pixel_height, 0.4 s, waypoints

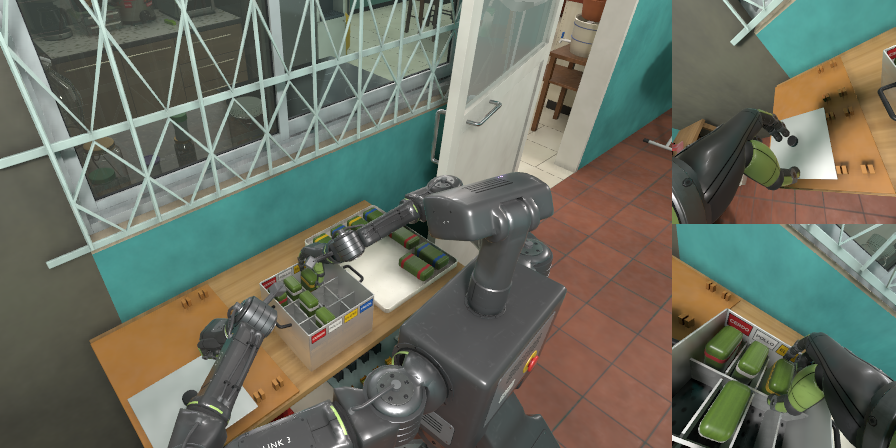R -81 956 965, -17 99 2, -61 -12 78, 39, tips 15 10 124, 15 83 125, 6 45 63, -10 43 56, -22 42 51. L -240 871 638, -1 100 1, 88 1 -47, 50, tips 15 -14 124, 24 -79 125, 7 -79 125, -10 -40 66, -22 -39 60. Base. Camera 1089, 0 62 78, 100 1 0

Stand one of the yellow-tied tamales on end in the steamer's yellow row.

R309269155500501500500t500500500i500501500m500499501r500499500l500500500 L228353218500500500499t500500500i500500500m500500500r500500500l501500499 B500500500
